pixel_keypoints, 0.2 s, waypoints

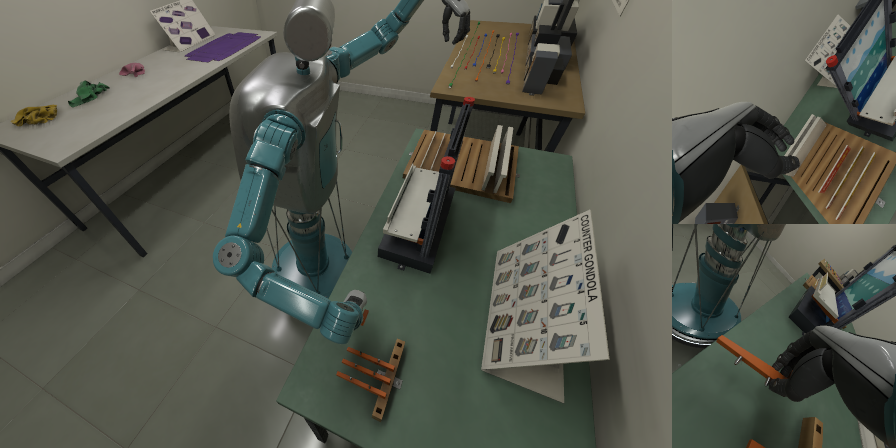R 50 258 850, 6 67 74, 43 -69 58, 11, tips 15 32 124, 24 58 126, 7 58 125. L 405 -650 1072, 5 67 74, -72 -49 50, 18, tips 15 -31 124, 24 -63 126, 6 -63 125. Base. Camera 1600, -5 -67 -74

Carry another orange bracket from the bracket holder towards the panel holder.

R507586490507624496511616487t502519494i498491496m499492496 L622160500608221502620224498t500500500i500500500m500500500 B500500500
